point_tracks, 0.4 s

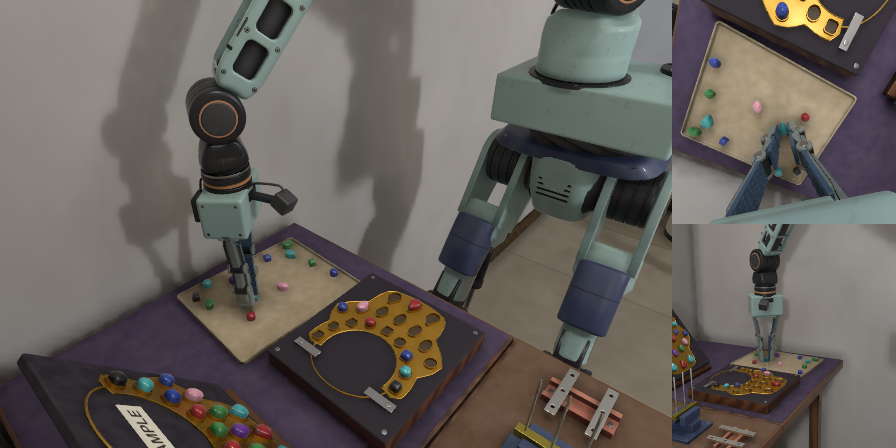R -136 99 715, 3 84 54, -8 54 -84, 16. Base. Camera 494, -3 -84 -54
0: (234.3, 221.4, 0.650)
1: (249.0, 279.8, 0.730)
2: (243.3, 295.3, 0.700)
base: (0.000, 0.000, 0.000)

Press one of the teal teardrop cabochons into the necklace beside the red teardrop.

0: (234.2, 217.8, 0.646)
1: (248.4, 278.2, 0.724)
2: (243.7, 290.9, 0.699)
